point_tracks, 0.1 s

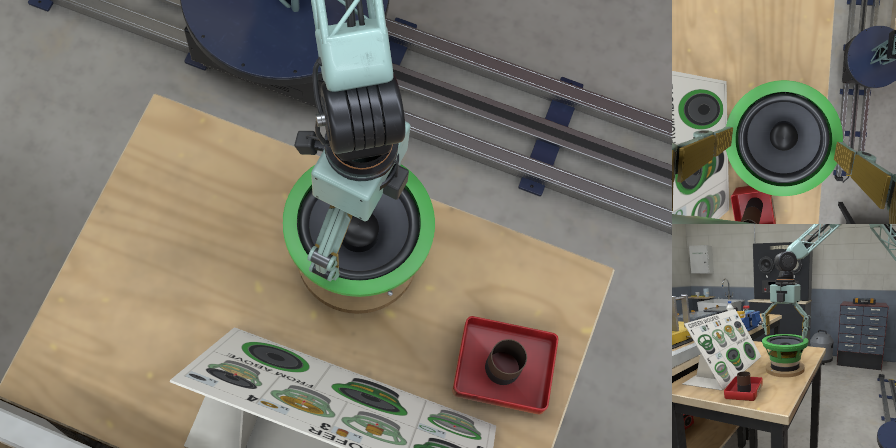R 32 -10 1599, 1 35 94, 47 -83 31, 176. Camera 1661, 0 -35 -94
0: (358.9, 184.1, 1.486)
1: (325.3, 273.9, 1.569)
2: (388.9, 160.6, 1.629)

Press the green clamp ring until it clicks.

0: (358.9, 184.6, 1.490)
1: (325.3, 274.3, 1.572)
2: (388.9, 161.3, 1.632)
